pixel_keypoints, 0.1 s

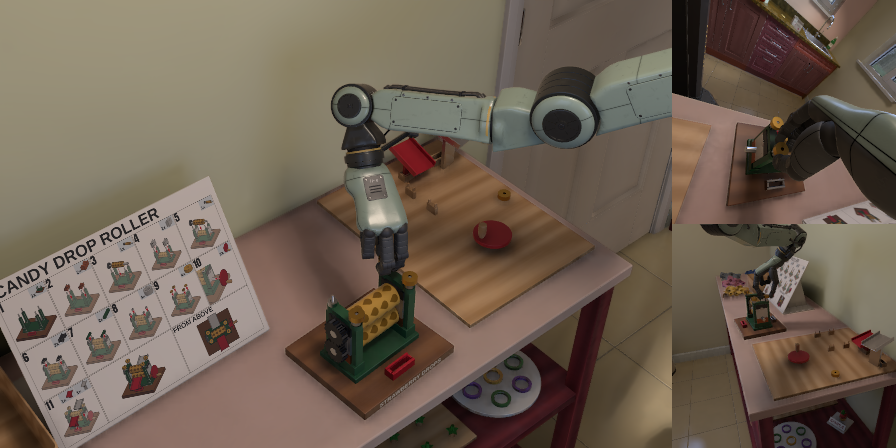R 83 55 1743, 0 76 65, 25 63 -73, 16, tips 19 39 148, 31 75 150, 7 73 149, -13 48 75. Base. Camera 1358, 0 -75 -66

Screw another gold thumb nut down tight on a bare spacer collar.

R551465499548540497549553502t503525492i498484496m500488496r500500497
